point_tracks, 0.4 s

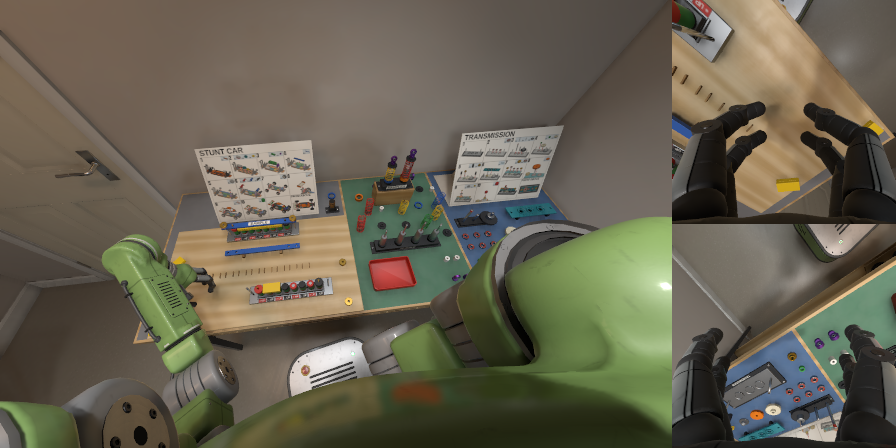R 517 193 607, 0 55 84, -90 -37 24, 126, tips 18 -74 147, 18 74 147, -18 74 147, -18 -74 147. L -422 211 687, 4 56 83, -66 63 -40, 40, tips 19 28 146, 18 -28 147, -18 -28 147, -18 28 147. Base. Camera 792, 0 -55 -84
0: (563.5, 279.4, 0.507)
1: (556.3, 306.7, 0.590)
2: (496.8, 282.6, 0.625)
3: (0.018, -0.074, 0.147)
4: (0.018, 0.074, 0.147)
5: (-0.018, 0.074, 0.147)
6: (-0.018, -0.074, 0.147)
10: (172.3, 277.6, 0.588)
11: (188.4, 299.3, 0.675)
12: (206.2, 284.4, 0.699)
13: (0.019, 0.028, 0.146)
14: (0.018, -0.028, 0.147)
15: (-0.018, -0.028, 0.147)
16: (-0.018, 0.028, 0.147)
base: (0.000, 0.000, 0.000)

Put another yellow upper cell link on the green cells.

0: (563.6, 279.5, 0.507)
1: (556.4, 306.7, 0.589)
2: (496.9, 282.7, 0.625)
10: (129.1, 299.2, 0.569)
11: (149.1, 314.4, 0.662)
12: (171.1, 306.3, 0.675)
13: (0.019, 0.028, 0.147)
